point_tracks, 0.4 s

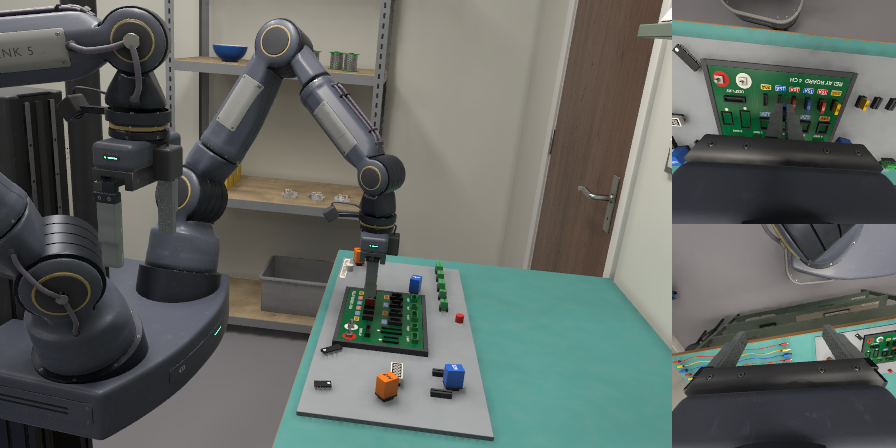R -227 18 701, -7 95 30, 22 -28 93, 110. L 66 124 1145, -7 95 30, 12 -29 95, 4. Base. Camera 526, 7 -95 -30
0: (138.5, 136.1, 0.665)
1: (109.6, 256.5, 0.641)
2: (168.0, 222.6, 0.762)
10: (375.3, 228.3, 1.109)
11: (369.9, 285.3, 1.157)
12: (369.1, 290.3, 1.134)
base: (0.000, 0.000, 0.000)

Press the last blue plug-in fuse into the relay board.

0: (138.4, 136.0, 0.665)
1: (109.6, 256.5, 0.641)
2: (168.0, 222.6, 0.762)
10: (374.7, 235.5, 1.105)
11: (369.4, 293.0, 1.151)
12: (368.7, 297.2, 1.132)
